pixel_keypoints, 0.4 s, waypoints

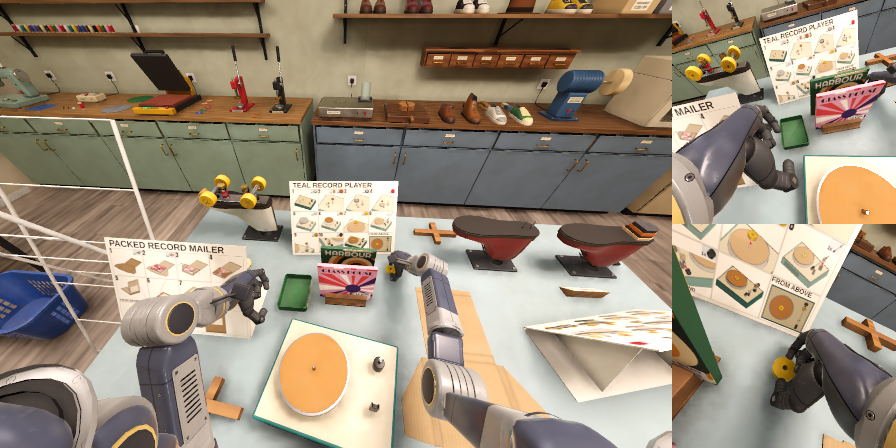R 209 182 864, -29 68 68, 8 -69 72, 18, tips 17 23 106, 17 70 107, 6 44 66, -10 41 59, -21 40 54. L -163 183 534, 40 63 66, 12 68 -72, 29, tips 16 -16 107, 16 -77 107, 7 -44 74, -10 -41 66, -21 -39 60. Base. Camera 737, 0 -73 -69

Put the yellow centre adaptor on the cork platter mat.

R573540395556575410555567400t501504499i501495498m500501498r500501498l500502498 L396577499430629494432597504t500500500i500501500m500500500r500500500l500500500 B500500500
